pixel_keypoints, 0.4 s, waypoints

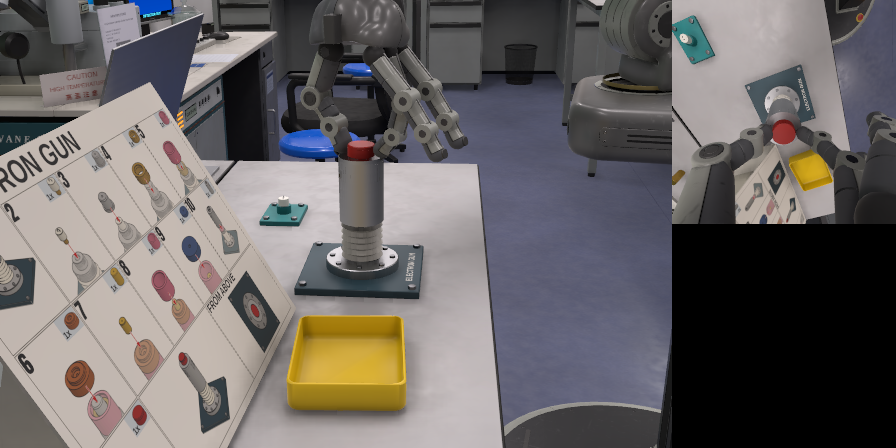R 30 -103 1008, 4 94 33, 87 13 -48, 31, tips 0 -26 175, 30 111 168, 0 27 178, -30 111 168. Camera 427, -2 -94 -34

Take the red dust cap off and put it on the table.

R521209497512359492536362502t500517494i500487507m500471488r500487507
